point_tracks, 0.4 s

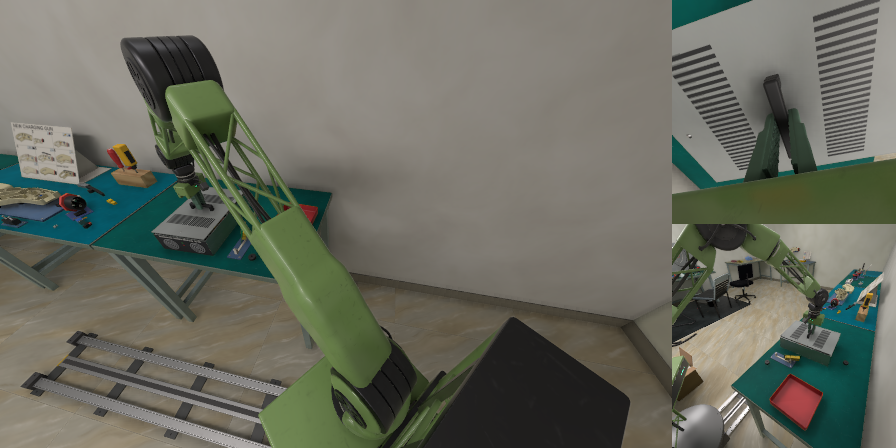R -564 -68 953, 0 74 67, -18 66 -73, 13. Camera 693, 0 -74 -67
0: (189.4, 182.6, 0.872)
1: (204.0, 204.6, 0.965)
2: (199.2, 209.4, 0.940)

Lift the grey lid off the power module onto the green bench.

0: (170.9, 175.5, 0.864)
1: (186.4, 199.3, 0.951)
2: (183.3, 202.1, 0.937)
